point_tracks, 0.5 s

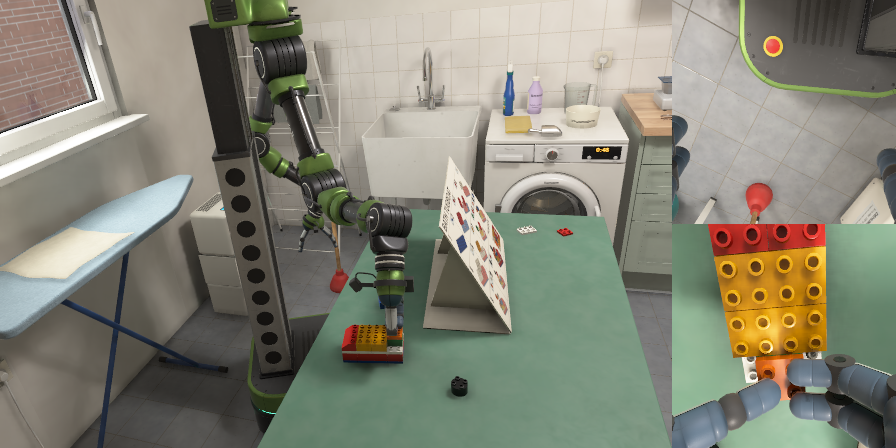R 124 226 1063, 11 89 43, 14 -45 88, 4, tips 0 -11 127, 12 10 130, -12 10 130. L -76 93 2116, 15 89 44, -99 17 -1, 126, tips 0 75 145, 12 -74 147, -12 -74 147. Base. Camera 1627, -11 -89 -44
0: (389.6, 282.1, 1.011)
1: (393.1, 333.4, 1.053)
2: (393.6, 326.3, 1.074)
3: (0.000, -0.011, 0.127)
4: (0.012, 0.010, 0.130)
5: (-0.012, 0.010, 0.130)
10: (312.2, 219.7, 2.063)
11: (299.8, 248.0, 2.116)
12: (334.0, 242.2, 2.117)
13: (0.000, 0.075, 0.145)
14: (0.012, -0.074, 0.147)
15: (-0.012, -0.074, 0.147)
base: (0.000, 0.000, 0.000)

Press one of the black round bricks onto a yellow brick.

0: (388.7, 270.9, 1.000)
1: (392.0, 323.5, 1.042)
2: (392.5, 315.3, 1.066)
3: (0.000, -0.013, 0.129)
4: (0.012, 0.011, 0.130)
5: (-0.012, 0.012, 0.130)
10: (312.3, 219.7, 2.062)
11: (299.9, 247.9, 2.114)
12: (334.1, 242.1, 2.115)
